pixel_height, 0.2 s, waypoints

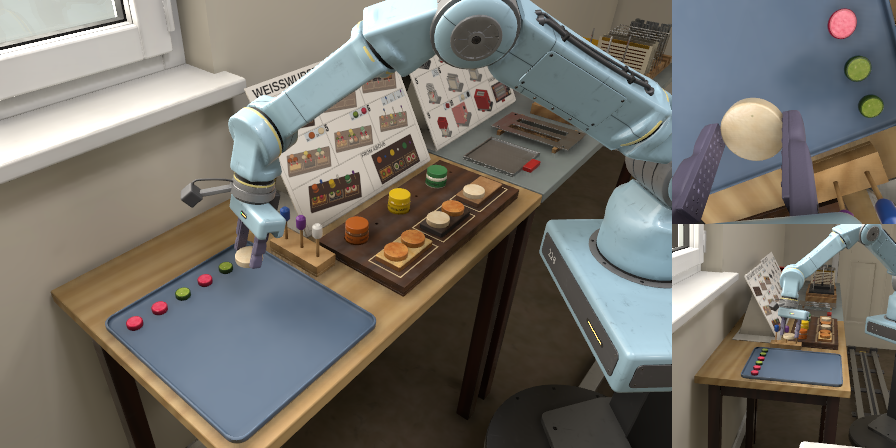R -148 541 715, -23 96 -14, -55 -1 83, 42. Camera 647, 0 57 82, 100 0 0

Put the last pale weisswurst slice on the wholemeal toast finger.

R271227113500493499499
